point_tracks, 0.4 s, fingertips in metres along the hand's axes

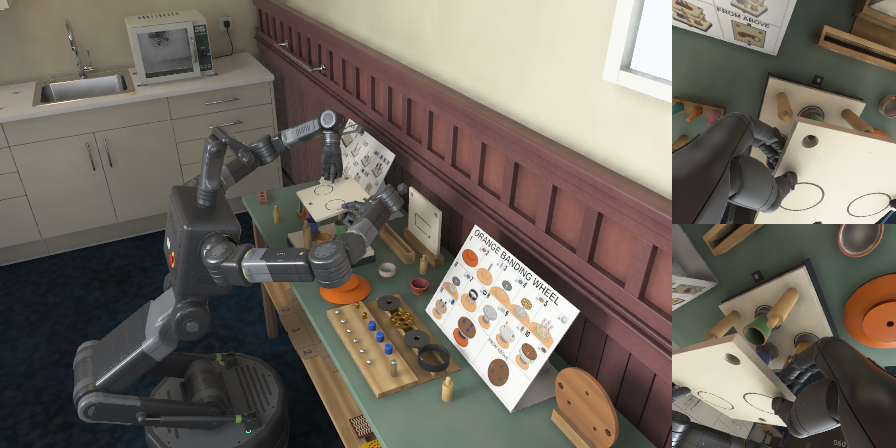R 29 -48 1846, -73 -31 61, 10 84 54, 4, tips 15 39 122, 20 57 124, 5 58 124, -10 43 56, -22 42 51. L -13 -143 1992, -17 80 -57, -16 -60 -78, 4, tips 16 -40 122, 25 -58 124, 7 -59 124, -10 -43 56, -22 -42 51. Base. Camera 1120, -4 -86 -51
0: (372.9, 219.5, 1.772)
1: (343.7, 204.7, 1.839)
2: (344.3, 211.0, 1.852)
3 thumb: (0.015, 0.039, 0.122)
4 index: (0.020, 0.057, 0.124)
5 middle: (0.005, 0.058, 0.124)
6 ring: (-0.010, 0.043, 0.056)
7 little: (-0.022, 0.042, 0.051)
10: (337.2, 155.8, 2.061)
11: (330.6, 179.1, 1.983)
12: (331.8, 183.7, 2.002)
13 thumb: (0.016, -0.040, 0.122)
14 index: (0.025, -0.058, 0.124)
15 middle: (0.007, -0.059, 0.124)
16 ring: (-0.010, -0.043, 0.056)
17 little: (-0.022, -0.042, 0.051)
base: (0.000, 0.000, 0.000)

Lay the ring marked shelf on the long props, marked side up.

0: (365.9, 234.9, 1.800)
1: (337.9, 217.9, 1.864)
2: (337.6, 223.3, 1.874)
3 thumb: (0.025, 0.074, 0.101)
4 index: (0.020, 0.040, 0.116)
5 middle: (0.005, 0.041, 0.114)
6 ring: (-0.011, 0.042, 0.056)
7 little: (-0.022, 0.042, 0.050)
10: (334.0, 171.6, 2.093)
11: (325.9, 193.0, 2.010)
12: (326.1, 197.0, 2.025)
13 thumb: (0.021, -0.072, 0.104)
14 index: (0.020, -0.041, 0.116)
15 middle: (0.004, -0.038, 0.112)
16 ring: (-0.010, -0.043, 0.055)
17 little: (-0.021, -0.041, 0.052)
